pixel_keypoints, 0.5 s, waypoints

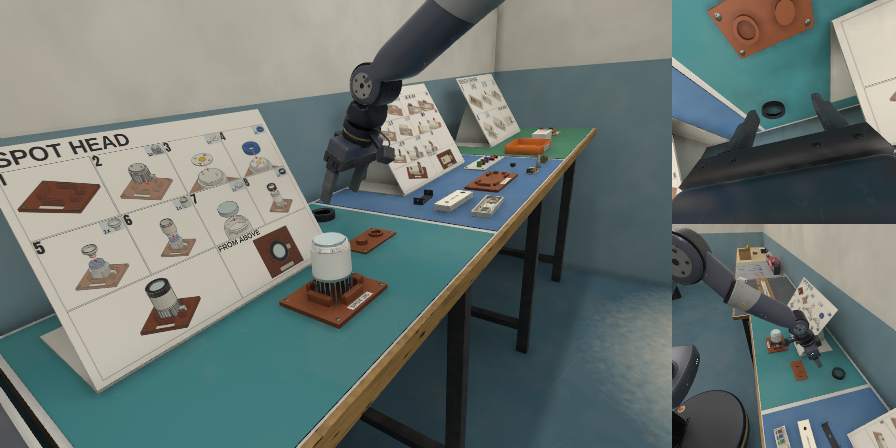R 10 -68 797, -26 76 60, -67 31 -68, 77. Base. Camera 308, -8 -93 -35

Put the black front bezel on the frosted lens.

R504394626506452612475469627 B500500500
